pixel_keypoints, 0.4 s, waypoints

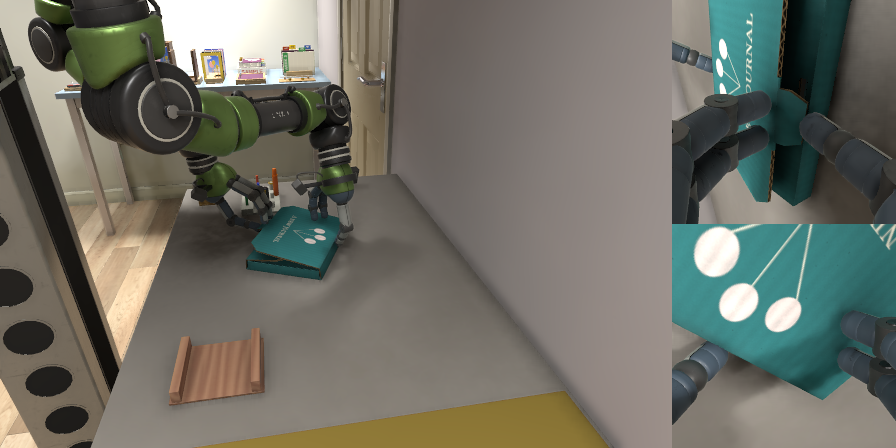R -14 3 871, -12 74 67, -49 -63 61, 66, tips 0 -43 146, 12 41 147, -12 40 146. L -156 -9 867, 74 66 13, -62 59 51, 17, tips 0 18 146, 12 -16 147, -12 -16 147. Base. Camera 453, -1 -88 -47

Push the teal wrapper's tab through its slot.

R497430503498518506483487495t500509499i500494499m500494500 L387434495425503497434491501t500498500i500501500m500501500 B500500500
